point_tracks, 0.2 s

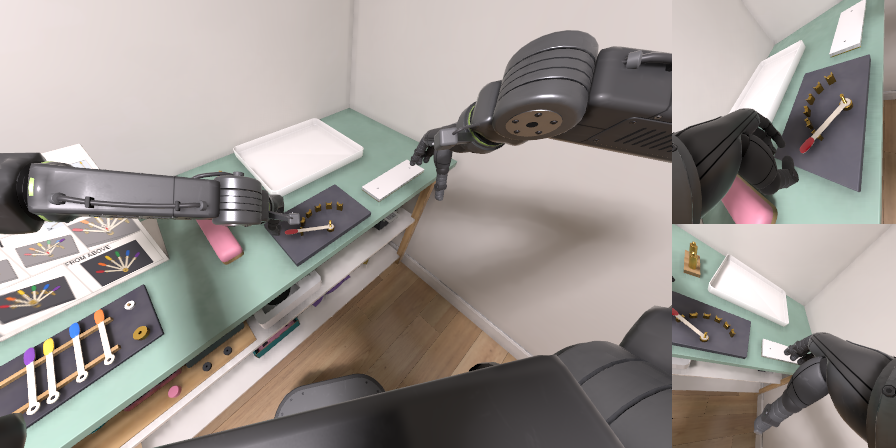R 166 -87 410, 0 64 77, -18 -76 63, 81, tips 13 -10 103, 18 89 104, 3 90 105, -11 90 102, -24 88 86. L -133 4 531, 0 63 77, 0 77 -63, 6, tips 14 -26 91, 15 -53 92, 6 -36 62, -9 -34 56, -18 -33 50. Base. Camera 1335, 0 -64 -77
0: (452.2, 107.8, 0.318)
1: (438.7, 194.1, 0.379)
2: (414.5, 159.6, 0.442)
3: (0.013, -0.010, 0.103)
4: (0.018, 0.089, 0.104)
5: (0.003, 0.090, 0.105)
6: (-0.011, 0.090, 0.102)
7: (-0.024, 0.088, 0.086)
10: (267.1, 186.3, 0.439)
11: (278.2, 229.1, 0.523)
12: (279.9, 220.5, 0.540)
13: (0.014, -0.026, 0.091)
14: (0.015, -0.053, 0.092)
15: (0.006, -0.036, 0.062)
16: (-0.009, -0.034, 0.056)
17: (-0.018, -0.033, 0.050)
base: (0.000, 0.000, 0.000)

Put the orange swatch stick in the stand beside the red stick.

0: (452.3, 107.8, 0.318)
1: (438.9, 194.1, 0.379)
2: (414.7, 159.6, 0.442)
10: (233.6, 197.8, 0.412)
11: (250.1, 241.2, 0.496)
12: (254.4, 232.0, 0.512)
16: (-0.009, -0.033, 0.056)
